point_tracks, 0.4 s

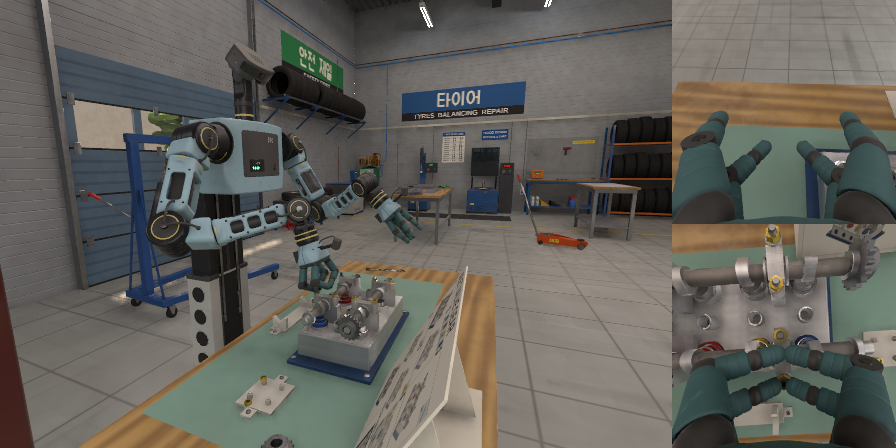R -28 176 861, 31 95 1, -47 16 -87, 0, tips 19 -6 109, 19 8 108, -19 9 109, -19 -10 109. L 240 32 1080, 66 73 -14, -38 18 -91, 112, tips 19 66 131, 19 -66 131, -19 -22 132, -19 23 131. Base. Camera 463, -1 -99 -17
0: (309.3, 247.2, 0.860)
1: (325.8, 290.8, 0.870)
2: (321.9, 293.4, 0.852)
3: (0.019, -0.006, 0.109)
4: (0.019, 0.008, 0.108)
5: (-0.019, 0.009, 0.109)
6: (-0.019, -0.010, 0.109)
10: (384.6, 205.7, 1.096)
11: (406.4, 237.6, 1.020)
12: (414.0, 229.0, 1.139)
13: (0.019, 0.066, 0.131)
14: (0.019, -0.066, 0.131)
15: (-0.019, -0.022, 0.132)
16: (-0.019, 0.023, 0.131)
base: (0.000, 0.000, 0.000)

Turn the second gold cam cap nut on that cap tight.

0: (311.4, 247.0, 0.865)
1: (325.3, 292.4, 0.860)
2: (319.1, 294.4, 0.847)
3: (0.019, -0.005, 0.108)
4: (0.019, 0.007, 0.107)
5: (-0.019, 0.006, 0.107)
6: (-0.019, -0.006, 0.107)
10: (384.8, 205.9, 1.096)
11: (406.6, 237.8, 1.020)
12: (414.2, 229.2, 1.139)
13: (0.019, 0.066, 0.130)
